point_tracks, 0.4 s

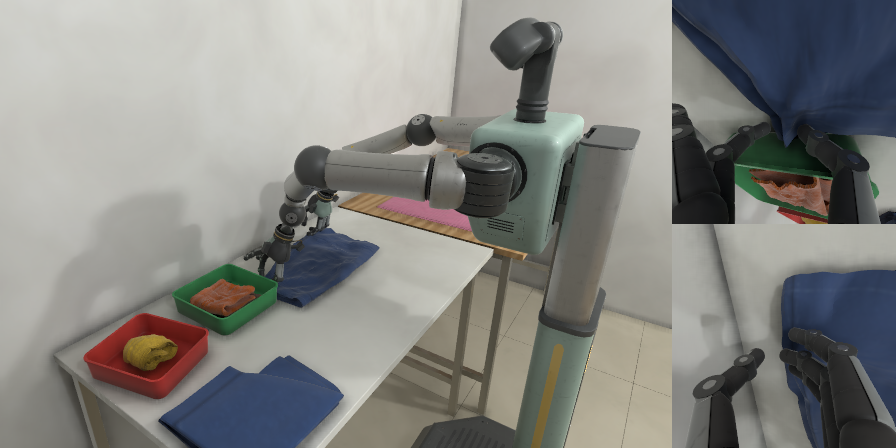R -93 13 1723, -34 73 59, 75 59 -30, 17, tips 0 -32 145, 23 15 148, 0 2 143, -23 12 148. L -213 168 1411, -38 85 36, 56 52 -65, 30, tips 0 25 145, 23 -103 129, 0 -23 146, -23 -101 131. Base. Camera 764, 0 -91 -41
0: (320.3, 202.2, 1.652)
1: (306.3, 223.7, 1.728)
2: (313.6, 229.6, 1.717)
3: (0.000, -0.032, 0.145)
4: (0.023, 0.015, 0.148)
5: (0.000, 0.002, 0.143)
6: (-0.023, 0.012, 0.148)
10: (278.3, 245.3, 1.367)
11: (269.0, 283.2, 1.394)
12: (261.4, 273.3, 1.427)
13: (0.000, 0.025, 0.145)
14: (0.023, -0.103, 0.129)
15: (0.000, -0.023, 0.146)
16: (-0.023, -0.101, 0.131)
base: (0.000, 0.000, 0.000)

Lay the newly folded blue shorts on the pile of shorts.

0: (319.5, 199.2, 1.648)
1: (305.5, 220.8, 1.725)
2: (312.8, 226.8, 1.714)
6: (-0.023, 0.011, 0.148)
10: (277.3, 241.6, 1.366)
11: (267.9, 279.4, 1.394)
12: (260.6, 269.9, 1.425)
13: (0.000, 0.024, 0.145)
16: (-0.023, -0.102, 0.129)
